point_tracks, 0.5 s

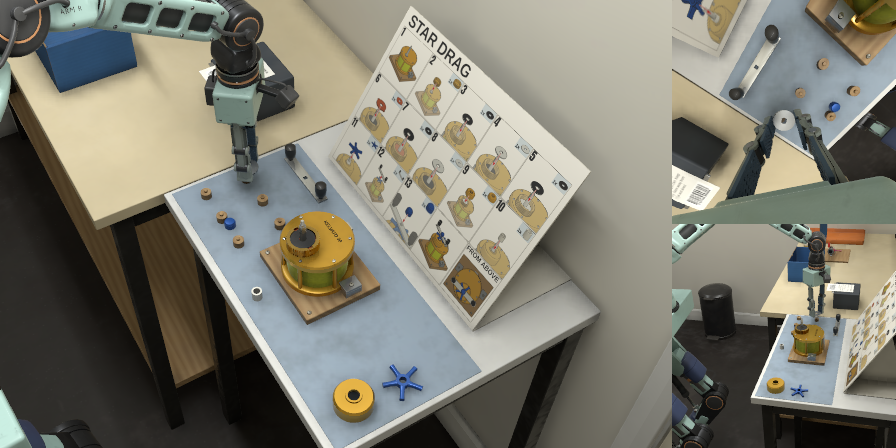R -147 -105 1427, -1 65 76, -13 76 -64, 35. Base. Camera 1857, 1 -65 -76
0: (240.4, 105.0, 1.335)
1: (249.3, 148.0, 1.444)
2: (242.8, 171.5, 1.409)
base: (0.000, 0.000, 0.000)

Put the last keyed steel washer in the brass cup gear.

0: (264.8, 111.1, 1.220)
1: (262.9, 158.9, 1.327)
2: (274.9, 181.4, 1.296)
